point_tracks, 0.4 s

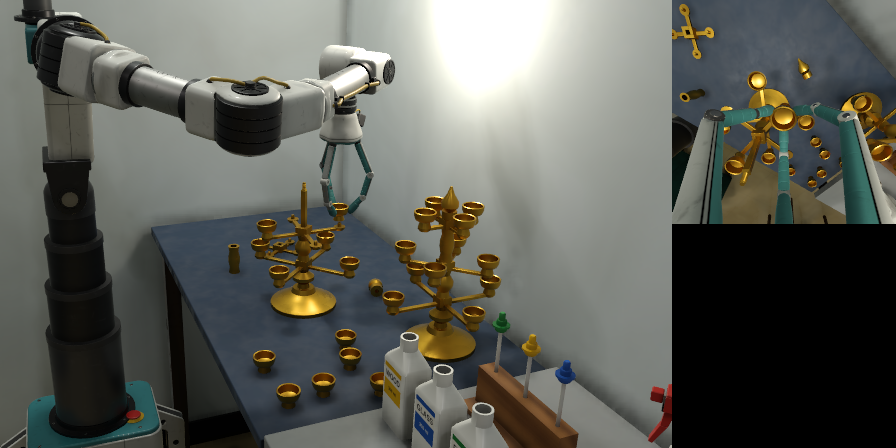R 7 -33 1532, -2 93 36, 52 32 -79, 32, tips 0 -23 198, 19 11 199, -20 11 199. Base. Camera 719, 2 -94 -35
0: (339.6, 151.0, 1.489)
1: (331.9, 203.3, 1.553)
2: (345.0, 210.9, 1.511)
3: (0.000, -0.023, 0.198)
4: (0.019, 0.011, 0.199)
5: (-0.020, 0.011, 0.199)
base: (0.000, 0.000, 0.000)

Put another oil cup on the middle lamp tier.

0: (339.5, 159.4, 1.497)
1: (331.9, 211.2, 1.560)
2: (344.8, 218.8, 1.519)
3: (0.000, -0.024, 0.198)
4: (0.020, 0.011, 0.199)
5: (-0.021, 0.011, 0.199)
